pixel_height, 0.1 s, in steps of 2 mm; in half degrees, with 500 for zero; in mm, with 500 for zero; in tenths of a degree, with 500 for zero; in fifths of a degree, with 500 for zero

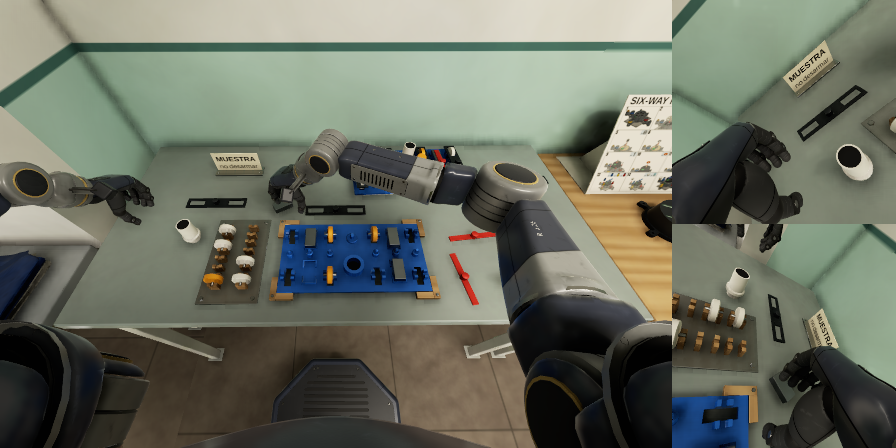R -123 516 425, -1 100 1, -86 -1 50, 55, tips 15 12 124, 21 81 126, 4 81 125, -13 82 122, -28 84 109. L -476 487 378, -1 100 0, -4 0 -100, 40, tips 15 -19 124, 21 -74 126, 4 -74 126, -13 -75 121, -27 -77 110. Base. Head 0 55. Camera 1446, 0 82 57, 100 0 0

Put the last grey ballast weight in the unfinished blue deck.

R282195464500530500499t500501500i500500500m500500501r500500500l500500500 L141210479500500500501t500500500i500500500m500500500r500500500l500500500 B500500500 E500500
